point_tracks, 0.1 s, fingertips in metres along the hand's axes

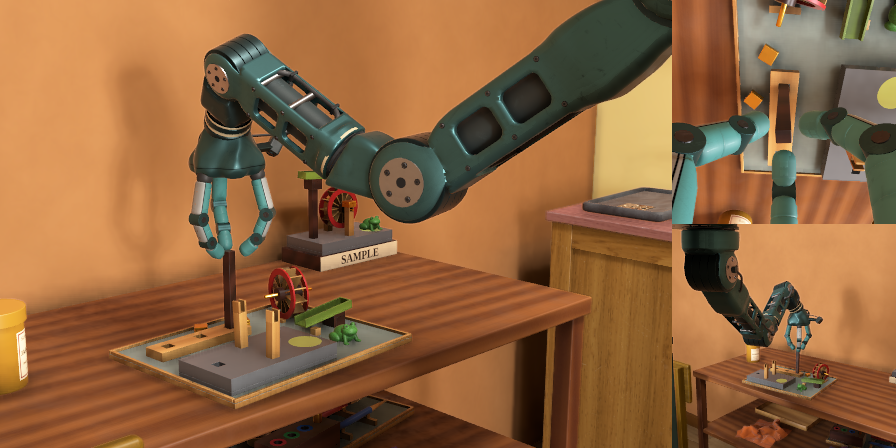R -139 26 1245, 1 98 21, 35 20 -91, 26, tips 0 -21 153, 18 11 152, -18 11 152. Camera 412, 0 -98 -21
0: (225.6, 151.7, 1.219)
1: (224.2, 239.2, 1.265)
2: (233.0, 246.8, 1.224)
3 thumb: (0.000, -0.021, 0.153)
4 index: (0.018, 0.011, 0.152)
5 middle: (-0.018, 0.011, 0.152)

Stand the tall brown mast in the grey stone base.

0: (226.1, 169.1, 1.224)
1: (224.6, 255.7, 1.270)
2: (233.4, 263.8, 1.228)
5 middle: (-0.019, 0.011, 0.152)
